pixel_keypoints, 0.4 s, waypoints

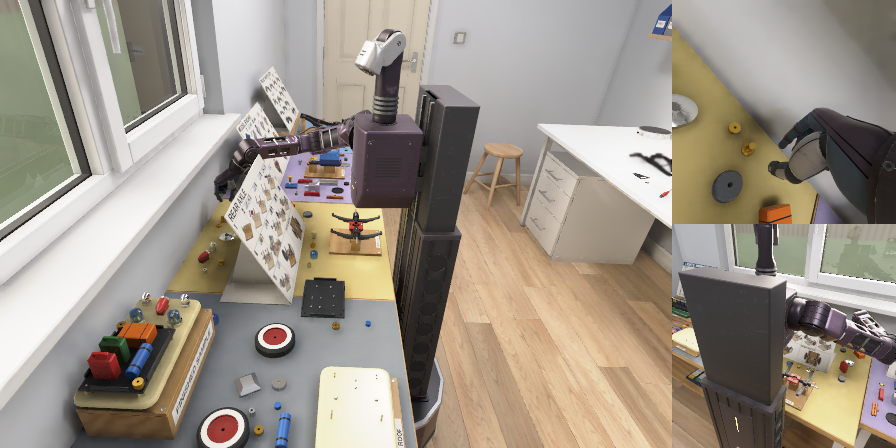R -394 -89 1435, -3 86 50, -99 5 -16, 11, tips 13 23 104, 13 56 105, 5 36 62, -8 34 55, -18 33 50. Base. Camera 734, 3 -86 -50

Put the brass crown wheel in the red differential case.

R382436498392481499380483498t501500501i500500500m500500499r500500500l500500500 B500500500
